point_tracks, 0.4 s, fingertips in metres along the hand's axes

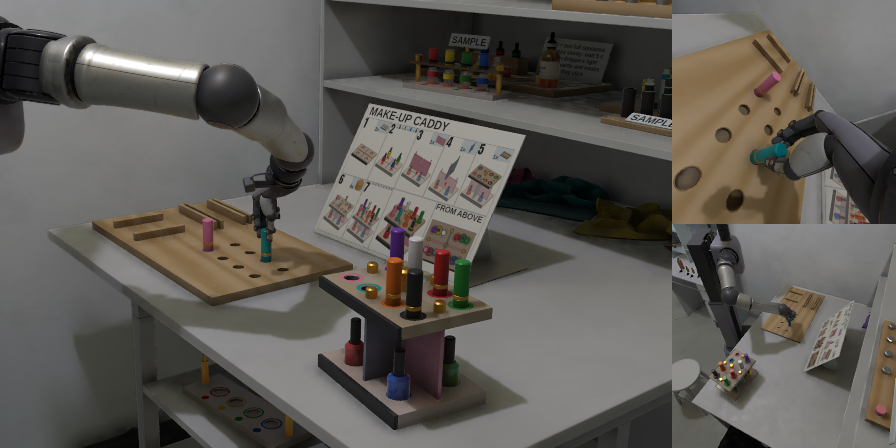R -131 17 1616, -2 96 29, -46 -27 85, 15, tips 13 23 104, 20 50 106, 5 51 106, -8 34 55. Base. Camera 1327, 2 -96 -30
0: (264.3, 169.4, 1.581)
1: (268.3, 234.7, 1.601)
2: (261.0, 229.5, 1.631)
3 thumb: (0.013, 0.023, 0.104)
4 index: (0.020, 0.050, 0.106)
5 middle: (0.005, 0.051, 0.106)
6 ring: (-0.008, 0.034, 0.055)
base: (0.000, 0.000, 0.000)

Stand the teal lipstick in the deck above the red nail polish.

0: (265.5, 156.9, 1.568)
1: (267.7, 221.8, 1.595)
2: (263.7, 218.9, 1.612)
3 thumb: (0.014, 0.034, 0.101)
4 index: (0.019, 0.045, 0.103)
5 middle: (0.005, 0.046, 0.104)
6 ring: (-0.008, 0.034, 0.051)
